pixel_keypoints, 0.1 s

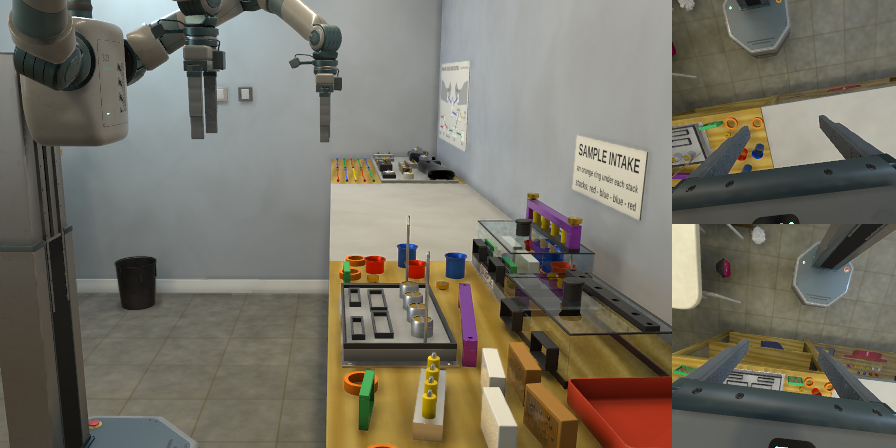R -270 -193 1330, -1 97 22, 1 -22 97, 128. L -29 -244 1777, 0 98 22, 1 -22 98, 128. Base. Camera 483, 0 -98 -22

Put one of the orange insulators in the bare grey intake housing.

R367270500 L488301500 B531447535
